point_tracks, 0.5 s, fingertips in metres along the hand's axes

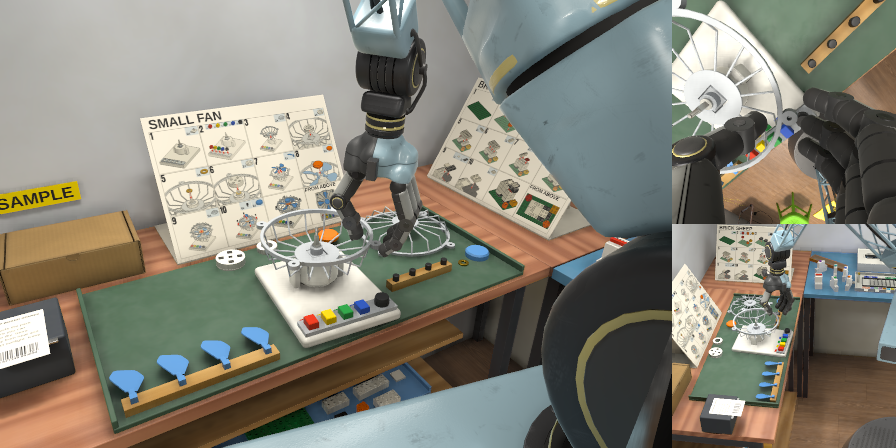R 63 13 881, -6 87 48, 95 20 -25, 35, tips 0 -30 176, 30 28 178, 0 28 178, -30 28 178. Camera 566, 1 -89 -46
0: (379.5, 164.8, 0.823)
1: (357.0, 227.5, 0.887)
2: (388.2, 234.0, 0.874)
3 thumb: (0.000, -0.030, 0.176)
4 index: (0.030, 0.028, 0.178)
5 middle: (0.000, 0.028, 0.178)
6 ring: (-0.030, 0.028, 0.178)

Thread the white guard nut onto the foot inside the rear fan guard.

0: (338.9, 136.6, 0.855)
1: (315.0, 200.3, 0.915)
2: (355.5, 204.1, 0.910)
3 thumb: (0.000, -0.038, 0.176)
4 index: (0.030, 0.036, 0.178)
5 middle: (0.000, 0.036, 0.178)
6 ring: (-0.030, 0.036, 0.178)
